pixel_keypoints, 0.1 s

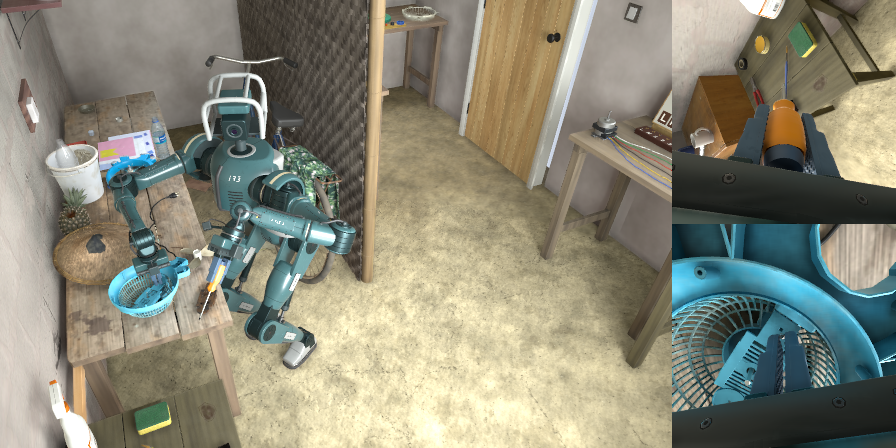R -628 200 1812, -1 73 68, 88 -31 35, 5. L -350 158 1487, -36 93 -5, 38 20 90, 30. Base. Camera 1349, -1 -79 -62

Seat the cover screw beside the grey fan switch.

R314548501317586500327581502 L394522500381580491377579509 B500500500
